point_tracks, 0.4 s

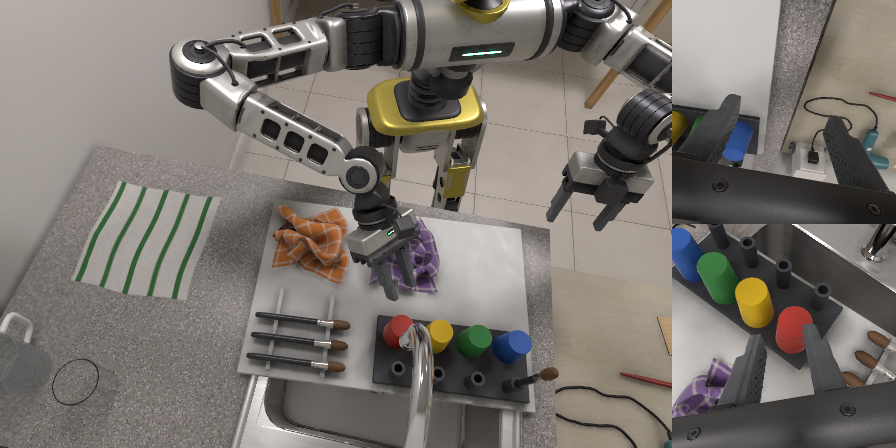R 106 103 722, 32 88 34, -76 46 -46, 32. L 419 -10 761, -9 67 74, 98 19 -6, 72. Base. Camera 1011, 3 -46 -89
0: (378.1, 221.2, 0.681)
1: (409.9, 276.9, 0.734)
2: (387.9, 293.4, 0.710)
10: (613.3, 164.5, 0.672)
11: (601.7, 222.4, 0.758)
12: (548.6, 212.3, 0.764)
base: (0.000, 0.000, 0.000)

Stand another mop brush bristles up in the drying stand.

0: (347.7, 223.6, 0.668)
1: (372.4, 271.4, 0.747)
2: (353.7, 290.8, 0.719)
10: (613.1, 164.7, 0.673)
11: (601.6, 222.5, 0.758)
12: (548.5, 212.4, 0.764)
